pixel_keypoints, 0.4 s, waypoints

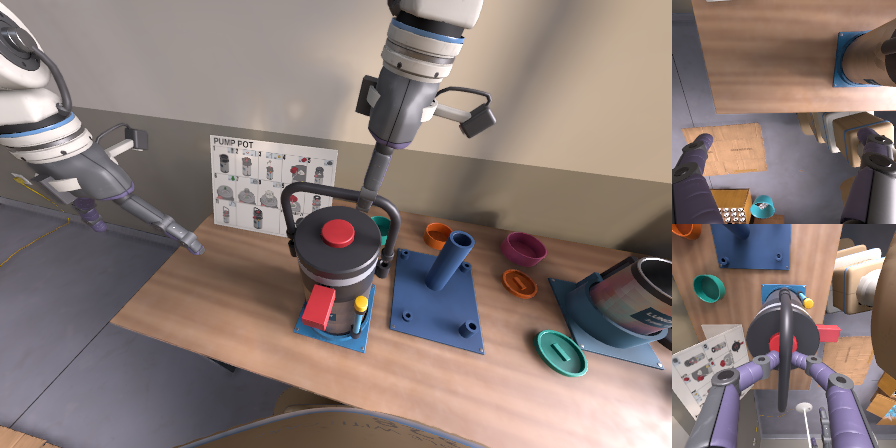R 42 -40 307, -17 65 74, -28 69 -67, 8, tips 0 -11 145, 0 13 146. L -288 23 341, 0 68 73, 97 18 -16, 126, tips 0 89 137, 0 -88 138. Base. Camera 594, 0 -68 -73

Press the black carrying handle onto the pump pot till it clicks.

R563327524531454505528466523t500527484i500460474 L247421500352535500273508499t500500500i500499500 B500500500
